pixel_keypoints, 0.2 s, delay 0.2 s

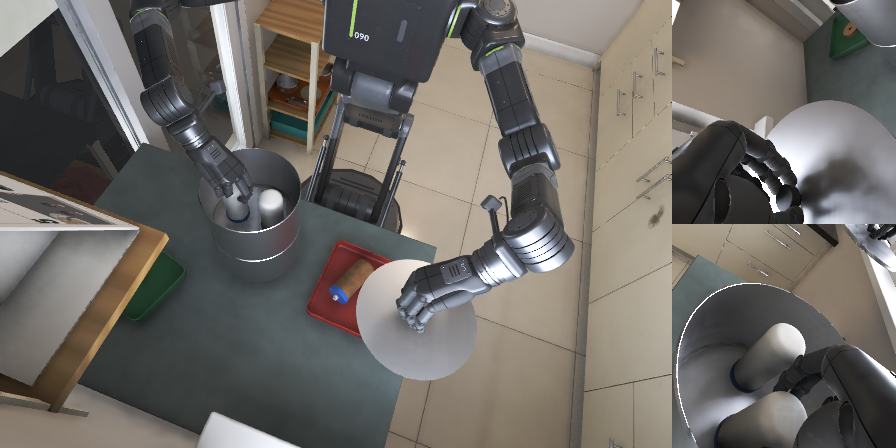R -223 -79 892, -9 48 87, 81 54 -21, 43, tips 15 18 124, 24 76 125, 7 76 125, -10 40 61, -21 40 55. L 143 144 698, -16 71 69, 98 5 18, 16, tips 14 -31 124, 21 -62 125, 4 -63 124, -12 -59 122, -28 -61 109. Base. Camera 1028, 9 -48 -87

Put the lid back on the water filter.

R389392500394431504398458496t502515498i499493499m499492498r500501496l500500497 L607558499589626497577625501t501485495i500509497m500506498r500500500l500500500 B500500500
